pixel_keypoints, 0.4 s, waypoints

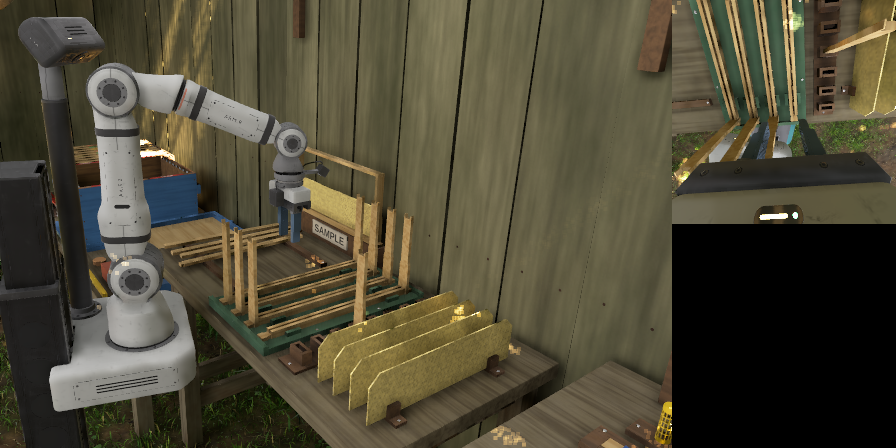R -110 23 1343, -3 94 35, 59 30 -75, 42. Base. Camera 748, 3 -94 -34

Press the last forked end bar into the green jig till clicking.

R524448461513518463530530462 B500500500
